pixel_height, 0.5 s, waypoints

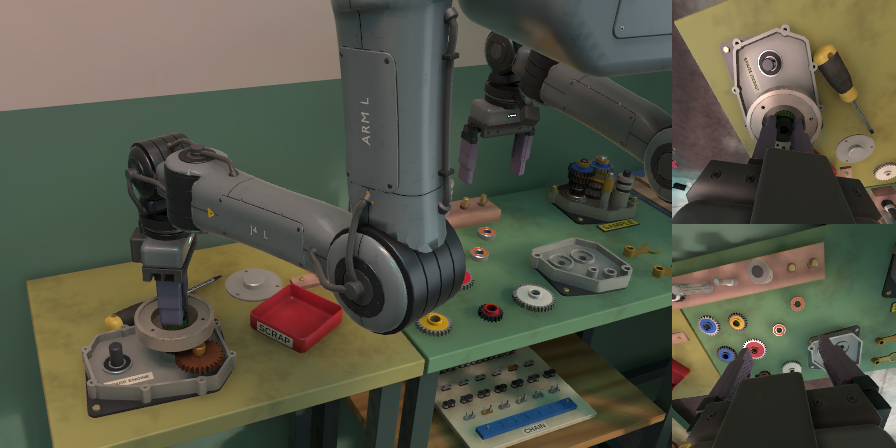R 293 526 1129, 0 100 0, 91 0 41, 94. L -182 595 795, 0 100 0, 3 0 100, 23. Base. Camera 682, 3 50 87, 100 -5 0

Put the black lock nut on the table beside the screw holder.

R491169156 L173307088500441500477 B500500500
